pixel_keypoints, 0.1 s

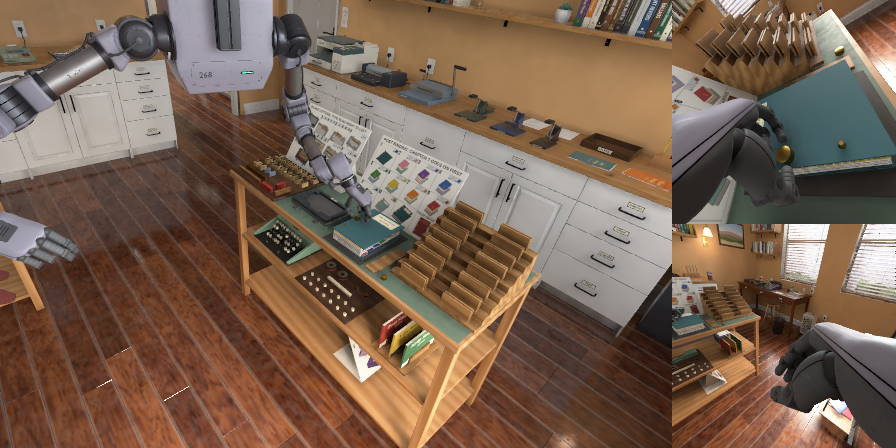R -573 56 826, 25 49 83, 91 17 -38, 14, tips 15 32 125, 22 62 125, 5 61 126, -11 40 66, -27 37 60. L 82 -19 1485, -9 82 57, -90 -31 30, 19, tips 15 -23 108, 23 -70 110, 5 -43 74, -11 -40 65, -27 -37 59. Base. Camera 867, 8 -82 -56

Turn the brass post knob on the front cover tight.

R177497499226537498235540501t500500500i500500500r500500500l500500500 L524450500517491494524491505i500501500m500500500r500500500l500500500 B500500500
